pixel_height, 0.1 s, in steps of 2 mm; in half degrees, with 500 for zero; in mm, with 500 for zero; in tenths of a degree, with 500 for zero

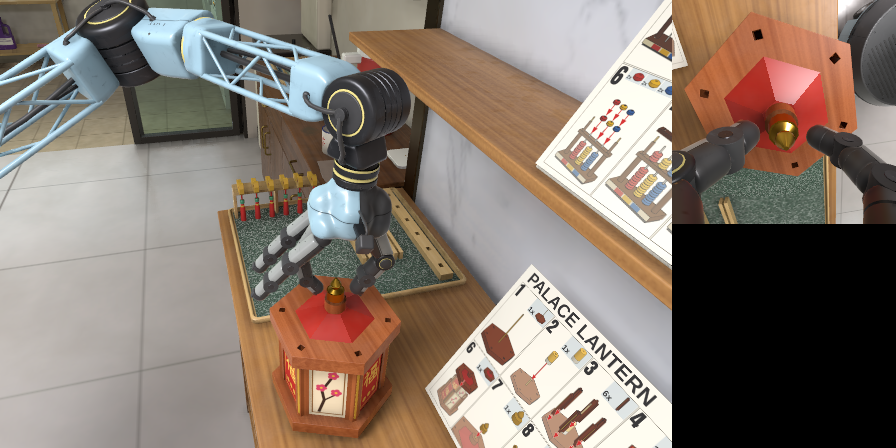R 18 491 562, -9 100 -2, -99 -9 -12, 40, tips 0 -33 176, 30 116 165, 0 30 178, -30 116 165. Base. Camera 1533, 2 57 82, 100 -3 0

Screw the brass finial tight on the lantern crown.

R337280521500455500498t500502500i500508493m500500500r500508493 B500500500
